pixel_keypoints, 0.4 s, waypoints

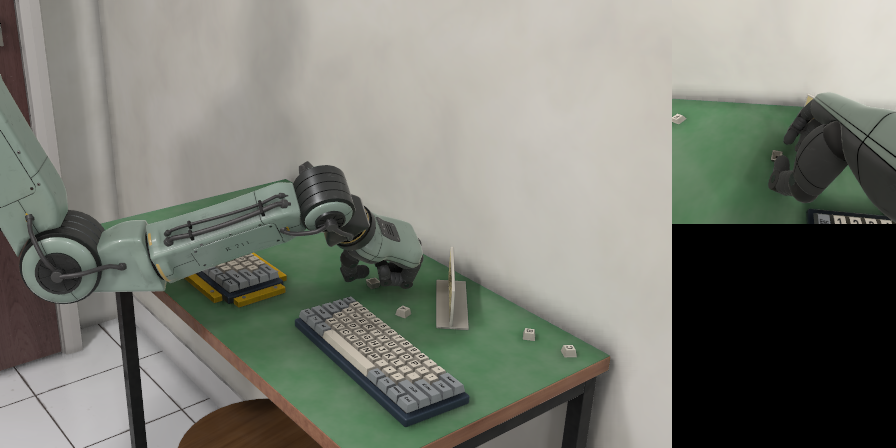R 61 80 1364, -15 62 77, 95 -11 28, 11, tips 22 35 129, 23 78 131, 8 52 90, -13 48 80. Base. Camera 650, 1 -91 -41

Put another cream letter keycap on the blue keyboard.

R558512502532584501547580501t500500500i500500500m500500500r500500500 B500500500
